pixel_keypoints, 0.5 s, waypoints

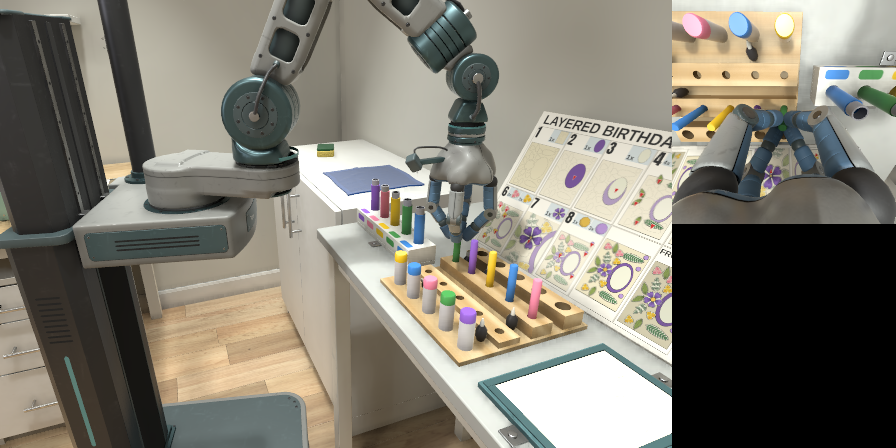R 218 11 790, 3 92 38, 42 -36 84, 8, tips 0 -15 157, 13 0 157, 0 13 158, -15 0 157. Base. Camera 406, -3 -92 -38

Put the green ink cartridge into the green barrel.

R626396492620498497622493488t500510494i482500489m500482489r518500490 B500500500
